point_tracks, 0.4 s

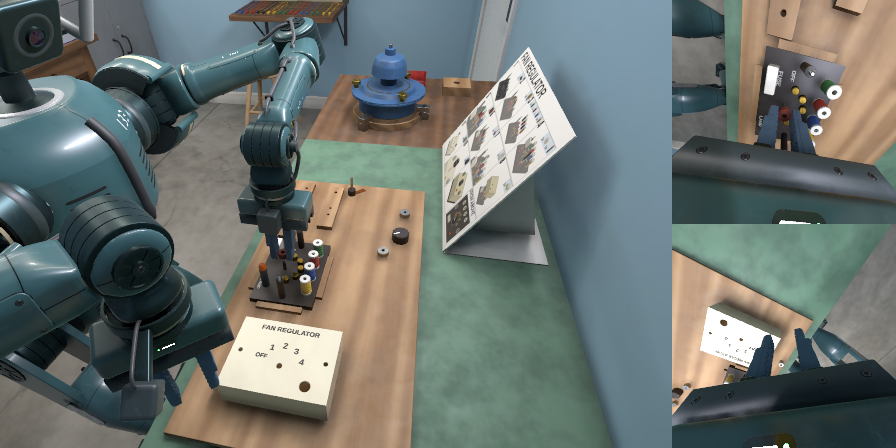R -157 174 429, 2 76 65, -88 33 -35, 30. L -94 48 693, 1 77 64, 98 12 -17, 17. Base. Camera 548, -3 -76 -65
0: (155.7, 316.1, 0.351)
1: (213.9, 372.0, 0.438)
2: (167.5, 393.5, 0.420)
10: (273.7, 194.4, 0.617)
11: (291.6, 251.5, 0.690)
12: (271.3, 248.7, 0.697)
base: (0.000, 0.000, 0.000)

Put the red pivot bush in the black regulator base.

0: (156.1, 315.7, 0.351)
1: (214.2, 371.7, 0.438)
2: (167.8, 393.2, 0.420)
10: (274.5, 200.5, 0.622)
11: (291.3, 256.5, 0.696)
12: (272.8, 253.9, 0.701)
